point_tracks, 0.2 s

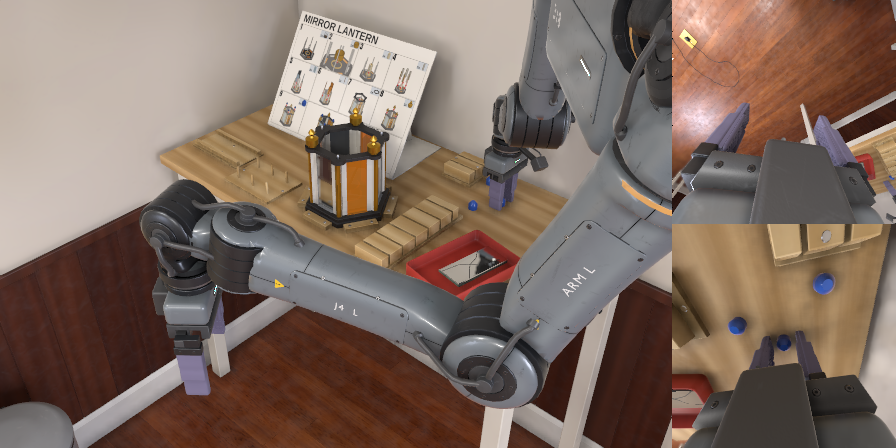R 360 -54 1605, 3 81 59, 70 -43 56, 34. L -164 164 929, 3 81 58, 5 -58 81, 94. Base. Camera 917, -3 -81 -58
0: (506.4, 150.3, 1.534)
1: (493.4, 203.3, 1.590)
2: (507.5, 193.1, 1.620)
10: (191.4, 279.8, 0.859)
11: (213.0, 321.5, 0.975)
12: (195.6, 387.5, 0.883)
base: (0.000, 0.000, 0.000)

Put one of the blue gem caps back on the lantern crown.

0: (506.4, 150.4, 1.534)
1: (497.8, 200.1, 1.599)
2: (503.1, 196.3, 1.610)
10: (191.2, 279.7, 0.859)
11: (212.9, 321.4, 0.975)
12: (195.4, 387.4, 0.883)
